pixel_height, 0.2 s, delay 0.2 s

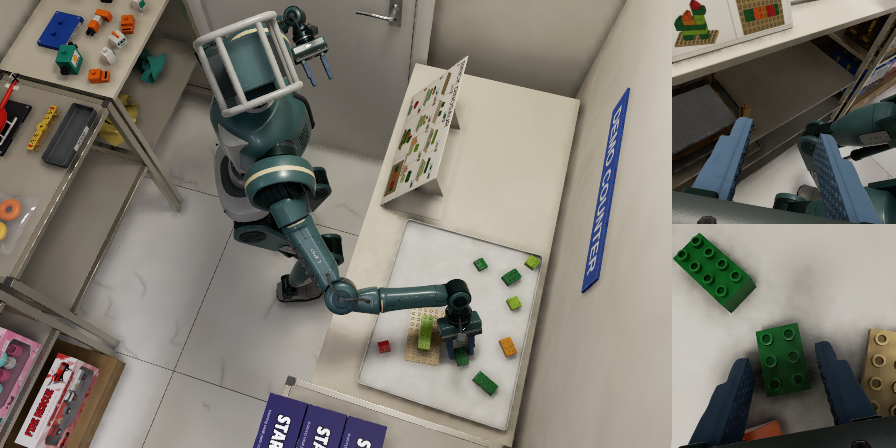R 262 1709 346, 11 83 -55, -98 -1 -20, 46. L -124 1597 1193, 38 47 -80, -90 0 -43, 46. Base. Camera 1741, -4 92 40, 100 5 0

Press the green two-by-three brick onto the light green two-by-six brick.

R459352023500500500500 L321078144 B500500500
